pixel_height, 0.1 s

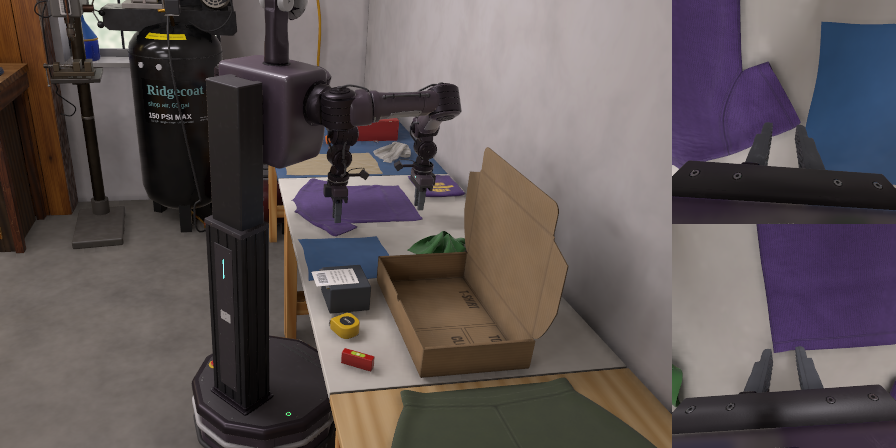R 324 846 1935, 0 100 0, -17 0 98, 28. L 35 841 1799, 0 100 1, 17 1 -99, 28. Base. Camera 902, 2 43 90, 100 -4 0

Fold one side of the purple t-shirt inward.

R418206046500500500500 L336220047500500500500 B500500500
